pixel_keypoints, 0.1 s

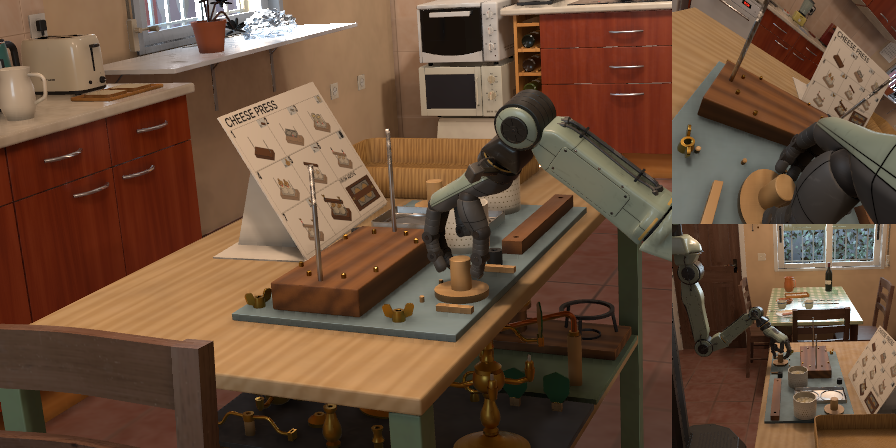R 191 59 1716, 8 96 27, -64 -15 75, 45, tips 20 24 149, 31 88 150, 8 88 150, -13 48 76. Base. Camera 574, -8 -96 -25

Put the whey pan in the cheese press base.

R619441500t500499500i500501500m500500500r500500503 B500500500
